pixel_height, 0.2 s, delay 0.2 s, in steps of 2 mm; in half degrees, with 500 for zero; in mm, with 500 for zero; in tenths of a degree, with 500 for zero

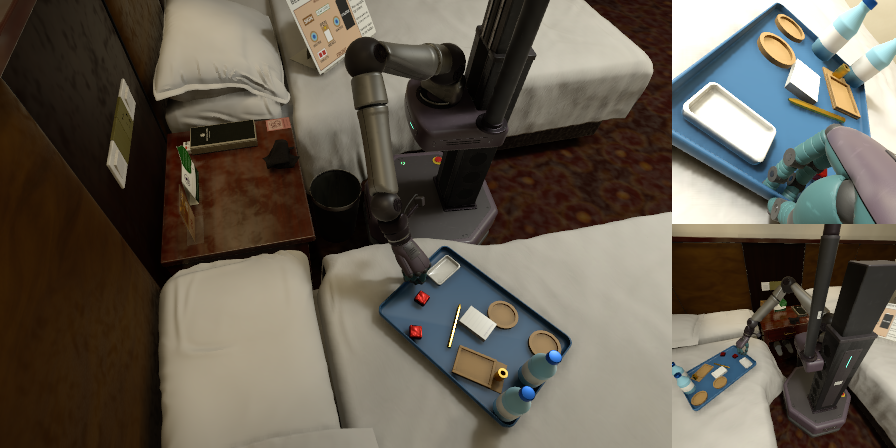R 201 996 562, 0 100 -1, 66 -1 -75, 0, tips 15 40 123, 28 52 125, 5 53 125, -10 43 56, -22 42 51. Base. Camera 1546, -1 80 59, 100 1 0

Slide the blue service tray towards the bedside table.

R411274274501500500500t503528486i491484492m500484490r500499500l500500500 B500500500
